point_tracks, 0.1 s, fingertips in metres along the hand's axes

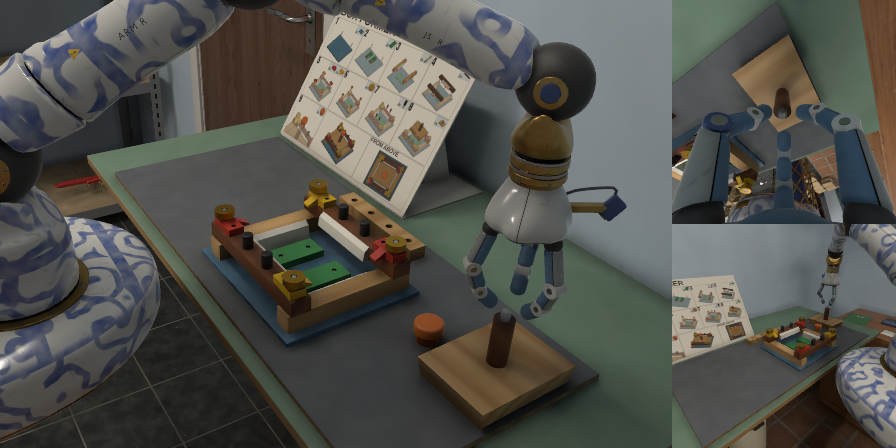R 201 81 797, -3 86 50, -46 43 -78, 33, tips 0 -24 146, 21 12 147, -21 12 147. Base. Camera 609, 3 -86 -51
0: (530.3, 201.7, 0.737)
1: (518.0, 283.0, 0.817)
2: (506.0, 306.8, 0.776)
3 thumb: (0.000, -0.024, 0.146)
4 index: (0.021, 0.012, 0.147)
5 middle: (-0.021, 0.012, 0.147)
base: (0.000, 0.000, 0.000)

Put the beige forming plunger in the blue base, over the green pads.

0: (524.5, 214.0, 0.749)
1: (512.8, 292.7, 0.830)
2: (501.0, 317.0, 0.788)
3 thumb: (0.000, -0.025, 0.146)
5 middle: (-0.022, 0.013, 0.147)
